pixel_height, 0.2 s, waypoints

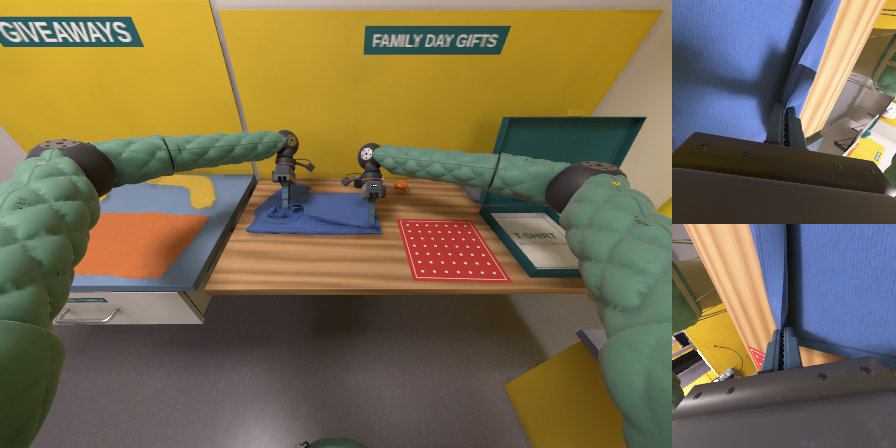R 115 469 558, 0 76 -64, 0 64 76, 3. L -170 450 625, 0 77 -64, 0 -64 -77, 3. Base. Head 0 40. Camera 502, 0 65 76, 100 0 0

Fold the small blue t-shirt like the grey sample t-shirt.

R370221027492500500498 L286207033492500500499 B500500500
